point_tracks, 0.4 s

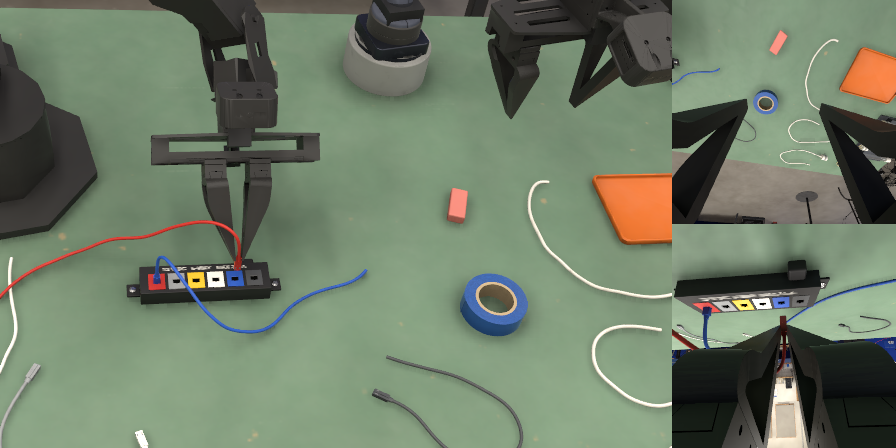R -89 22 886, 3 100 1, 98 -3 22, 5. L 188 -109 870, -12 69 71, 92 -19 34, 66. Camera 1528, 15 -67 -73
0: (233.0, 114.8, 0.885)
1: (223.4, 247.4, 0.883)
2: (251.2, 246.3, 0.889)
10: (585.4, -15.7, 0.784)
11: (585.6, 93.9, 0.884)
12: (503.7, 108.3, 0.855)

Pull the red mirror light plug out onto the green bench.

0: (232.8, 113.0, 0.884)
1: (226.3, 245.7, 0.883)
2: (248.2, 244.8, 0.888)
10: (585.4, -15.6, 0.784)
11: (585.6, 93.9, 0.884)
12: (503.7, 108.3, 0.855)
